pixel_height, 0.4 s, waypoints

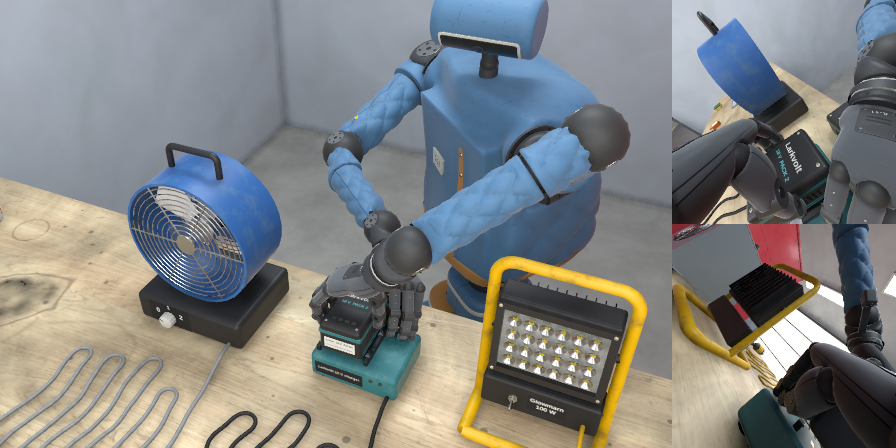R 97 877 863, -6 71 -70, 27 -66 -70, 0, tips 14 48 121, 24 52 125, 6 54 126, -13 48 121. L 6 826 859, 2 100 5, 90 0 -44, 70, tips 17 -5 124, 28 -91 125, 6 -92 125, -17 -92 121. Camera 943, -2 60 80, 100 3 0

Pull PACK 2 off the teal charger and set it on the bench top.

R404336053502501500500t503499501i499493497m500495498r500500500 L353305135500500499485t501467496i498521499m500511499r500505500
